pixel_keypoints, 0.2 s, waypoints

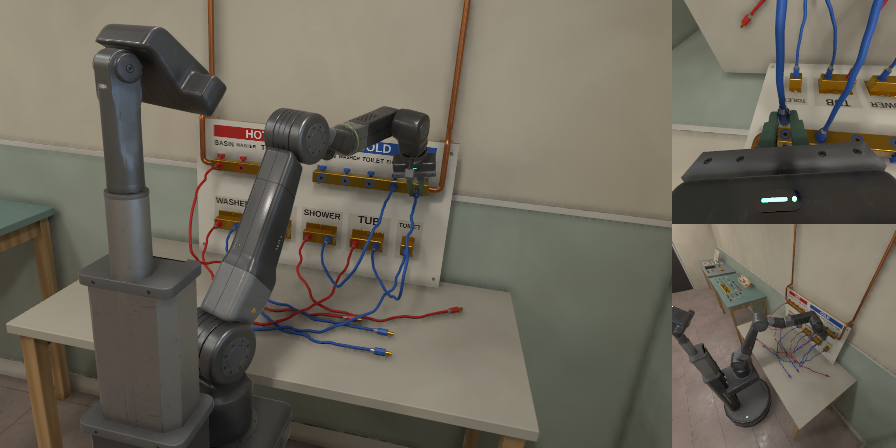R 224 -92 1422, 16 66 73, -98 2 20, 16. Base. Camera 1531, 6 -94 -34

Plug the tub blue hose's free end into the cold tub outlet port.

R576404519583451519576452517 B500500500
